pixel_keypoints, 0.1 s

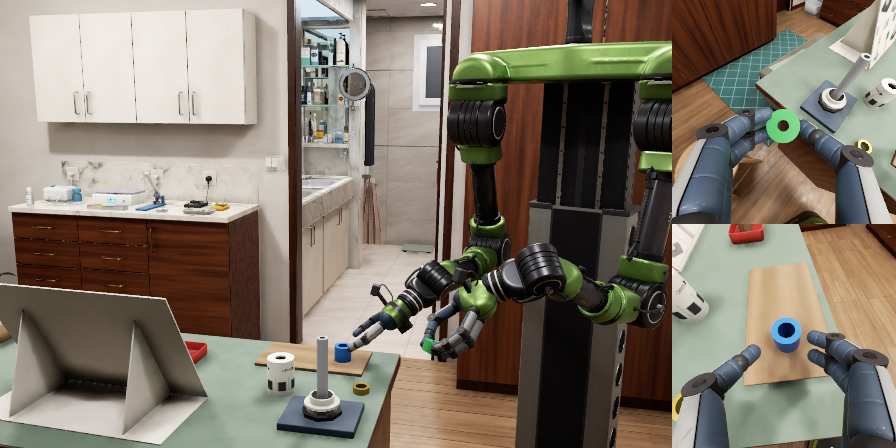R 51 277 1453, -74 59 33, 28 -18 94, 51, tips 0 -35 146, 12 33 146, -12 34 147. L 179 219 1113, -71 67 -23, -44 -17 88, 24, tips 0 21 145, 12 -20 146, -12 -20 146. Base. Camera 1399, 1 -98 -18

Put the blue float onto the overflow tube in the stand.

R547643510505692507513674511t500499500i500501500m500501500 L640610500592674494602682506t500475489i500522491m500524489 B500500500
